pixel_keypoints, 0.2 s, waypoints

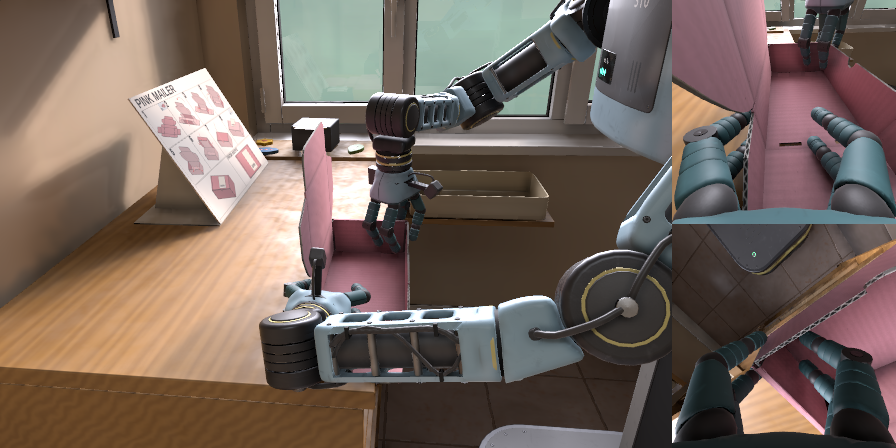R 106 23 911, 8 88 47, -69 38 -61, 33, tips 18 -25 131, 19 24 131, -19 25 131, -19 -25 130. L -7 111 752, 17 -9 98, 98 7 -16, 55, tips 18 36 131, 19 -36 131, -19 -36 131, -19 35 131. Base. Camera 1181, -3 -91 -41

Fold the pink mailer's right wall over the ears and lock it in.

R556386483566473488547493481t500500500i500501500m500501500r500499500 L480653508521624508469615507t500500500i500499500m500500500r500500501 B500500500
